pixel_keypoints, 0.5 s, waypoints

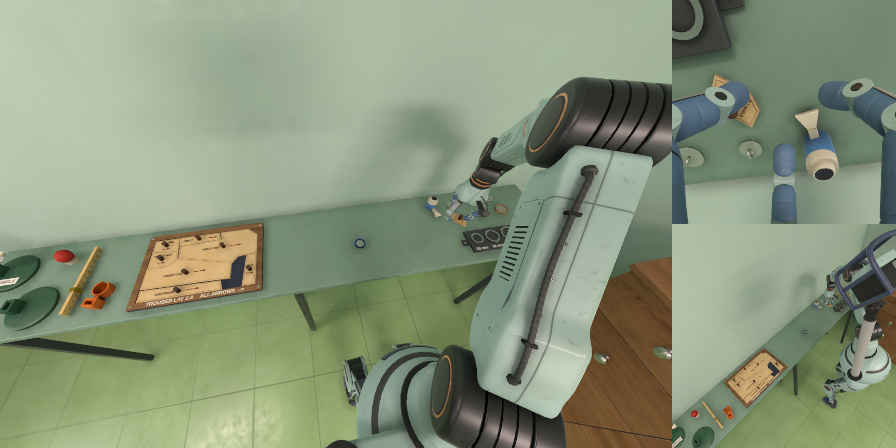R 427 -38 792, 0 57 82, -86 -42 28, 54, tips 0 -35 147, 30 18 147, -30 18 146. Base. Camera 713, 0 -57 -82

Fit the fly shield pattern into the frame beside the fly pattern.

R636447500631490498606475502t500500500i500500500m500500500 B501453501
